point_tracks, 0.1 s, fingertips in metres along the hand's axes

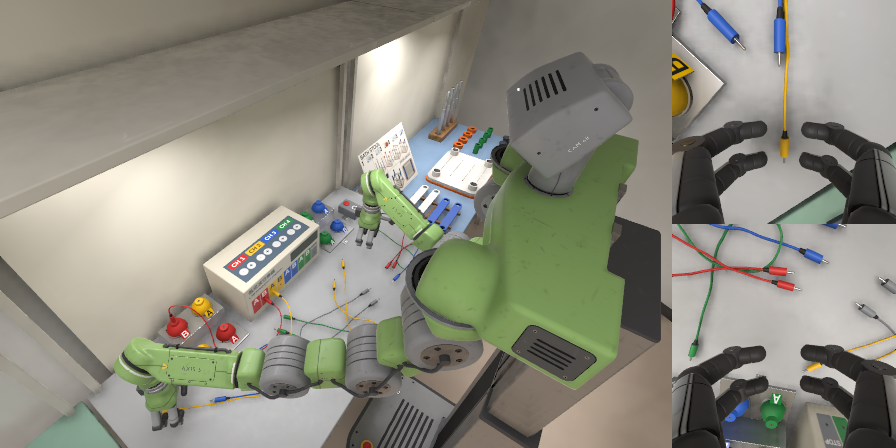R 113 58 1229, -2 73 68, -35 63 -69, 33, tips 18 -25 131, 18 24 131, -18 24 130, -18 -25 131. L -409 465 876, -3 73 68, 17 68 -72, 33, tips 18 24 130, 18 -25 130, -18 -25 130, -18 25 131. Base. Camera 977, 3 -73 -68
0: (369.6, 214.2, 1.148)
1: (368.6, 234.4, 1.248)
2: (364.3, 244.3, 1.211)
3 thumb: (0.018, -0.025, 0.131)
4 index: (0.018, 0.024, 0.131)
5 middle: (-0.018, 0.024, 0.130)
6 ring: (-0.018, -0.025, 0.131)
10: (160.3, 385.5, 0.794)
11: (173.5, 415.7, 0.857)
12: (176.9, 394.0, 0.895)
13 thumb: (0.018, 0.024, 0.130)
14 index: (0.018, -0.025, 0.130)
15 middle: (-0.018, -0.025, 0.130)
16 ring: (-0.018, 0.025, 0.131)
base: (0.000, 0.000, 0.000)

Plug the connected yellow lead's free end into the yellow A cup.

0: (369.6, 214.2, 1.148)
1: (368.5, 234.4, 1.248)
2: (364.3, 244.3, 1.211)
5 middle: (-0.018, 0.025, 0.130)
10: (161.6, 387.5, 0.802)
11: (174.8, 416.3, 0.867)
12: (177.8, 396.6, 0.901)
13 thumb: (0.018, 0.020, 0.130)
14 index: (0.018, -0.020, 0.130)
15 middle: (-0.018, -0.020, 0.130)
16 ring: (-0.018, 0.020, 0.131)
